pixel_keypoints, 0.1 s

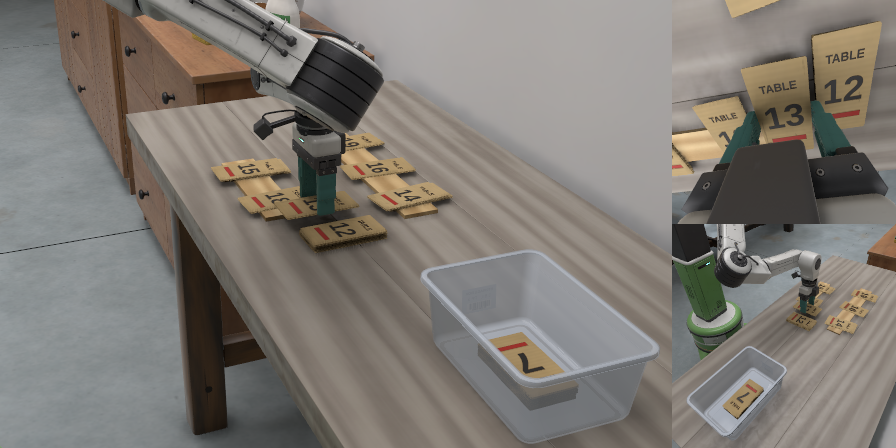R -32 -43 1589, 0 90 44, 40 40 -82, 65. Base. Camera 1498, 0 -90 -44

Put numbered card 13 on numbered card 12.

R481361498473448497492476500 B500500500
